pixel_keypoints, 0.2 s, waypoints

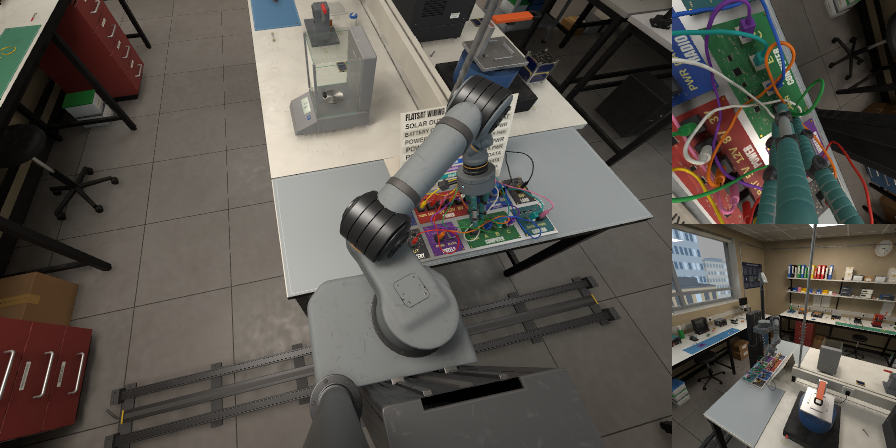R 466 -14 877, 33 73 60, 47 43 -77, 15. Base. Camera 1709, 0 -46 -89

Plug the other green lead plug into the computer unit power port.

R636448505632489501640494510
